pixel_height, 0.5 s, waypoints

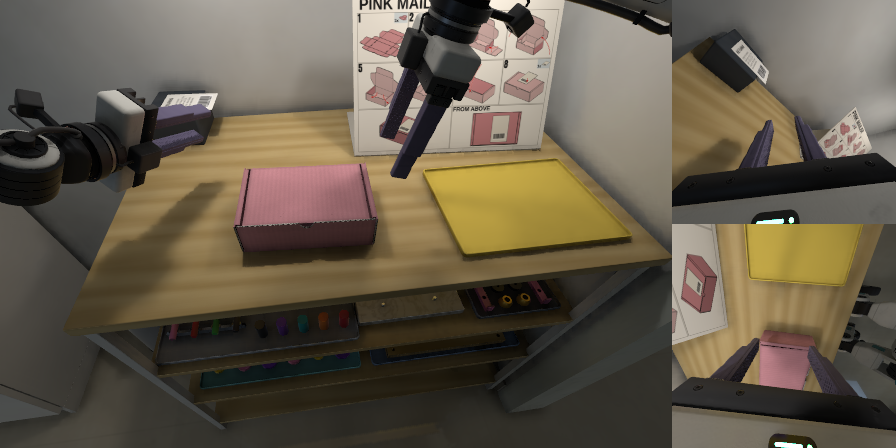R 91 289 415, -24 97 0, 5 1 -100, 90. L -238 291 489, 33 33 88, 48 -87 15, 40. Head -8 48. Camera 423, 0 74 67, 100 0 0

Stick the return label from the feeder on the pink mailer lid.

R411149137501491472500 L196110125482467477500 E500500
